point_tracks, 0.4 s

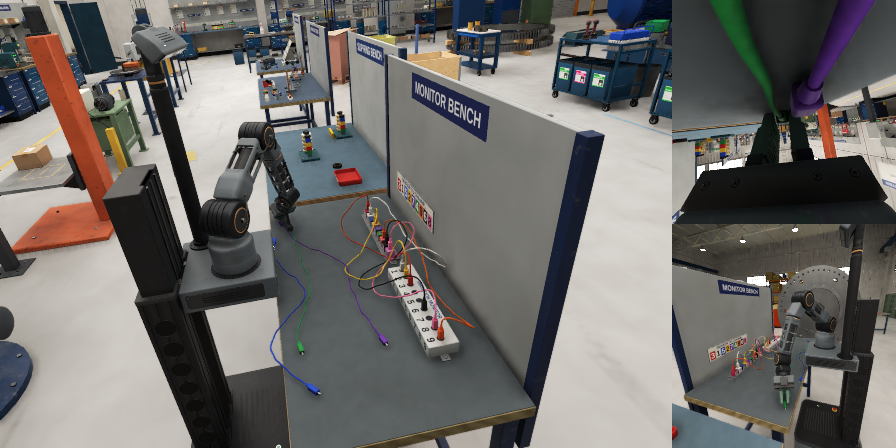R -250 -42 1814, -32 35 88, -83 33 -44, 16. Base. Camera 853, -8 -87 -49
0: (284.0, 202.7, 1.709)
1: (281.9, 212.1, 1.822)
2: (274.6, 214.8, 1.806)
base: (0.000, 0.000, 0.000)

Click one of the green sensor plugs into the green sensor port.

0: (284.1, 201.5, 1.704)
1: (280.6, 211.9, 1.814)
2: (276.5, 213.4, 1.805)
